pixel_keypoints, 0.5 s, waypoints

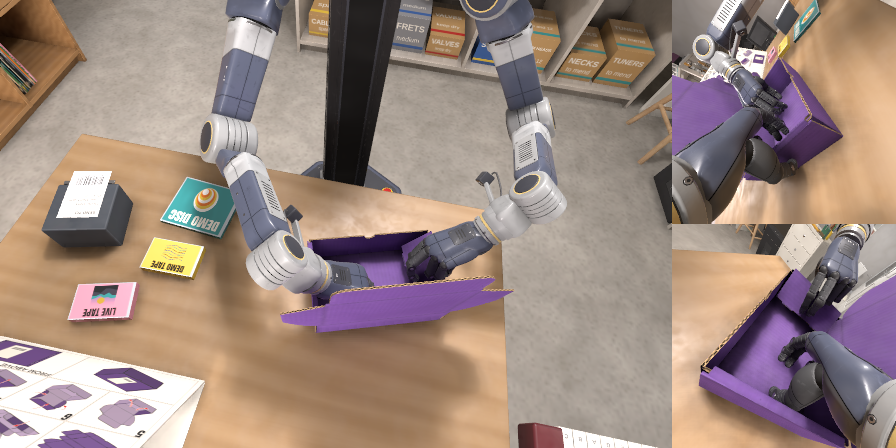R 13 135 732, -6 51 86, 99 -9 11, 41, tips 16 18 124, 24 75 125, 6 73 125, -10 42 59, -22 41 53. L 185 95 730, -16 72 68, 97 0 24, 41, tips 15 -24 124, 24 -81 125, 6 -78 125, -10 -41 63, -21 -39 57. Base. Camera 1475, 5 -50 -86

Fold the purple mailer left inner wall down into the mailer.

R509569523494605522516601519t499507500i500498500m500499500r500500500l500500500 L595512504600572497582576517t500493499i500506500m500506500r500500500l500500500 B500500500
